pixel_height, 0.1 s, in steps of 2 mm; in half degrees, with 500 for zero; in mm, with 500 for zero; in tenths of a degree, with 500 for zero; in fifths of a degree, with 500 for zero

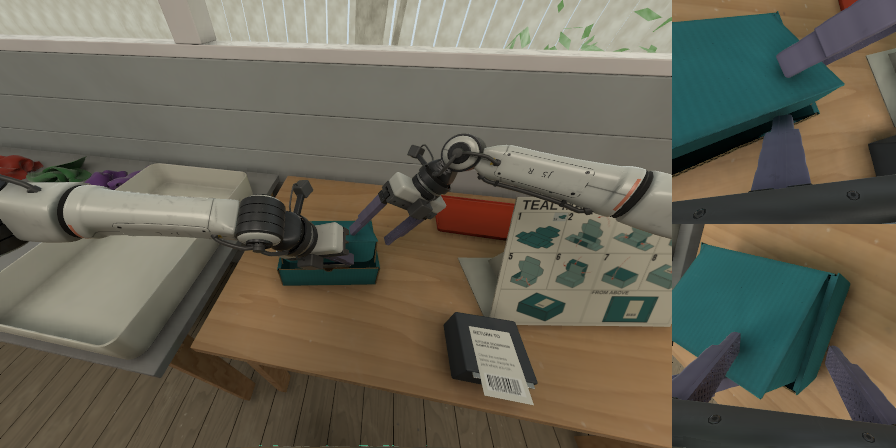R 91 418 370, -52 86 2, 85 51 14, 100. L 28 429 304, 51 80 32, 86 -46 -23, 0. Base. Head 0 46. Camera 1347, 0 72 70, 100 0 0

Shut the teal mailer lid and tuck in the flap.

R371238459500499499499 L347258458501500499500 B500500500 E499500
